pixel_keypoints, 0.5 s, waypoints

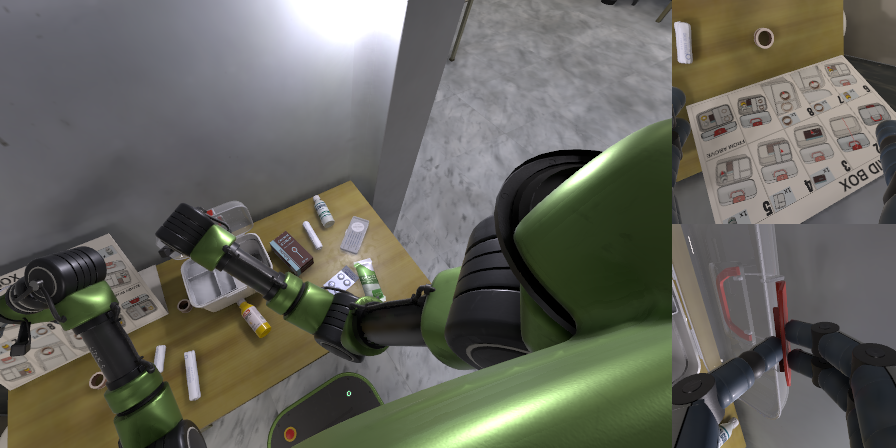R -343 -5 767, -43 -34 84, -26 -84 -47, 0, tips 0 -8 145, 12 9 146, -12 8 146. L -570 209 606, -39 60 70, -89 -5 -45, 126, tips 0 75 145, 12 -74 147, -12 -74 147. Base. Camera 946, 0 -54 -84

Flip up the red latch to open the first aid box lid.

R354480534358472537354461540t500507497i500494497m500494498 L194618500162662500259651500m500500500 B500500500
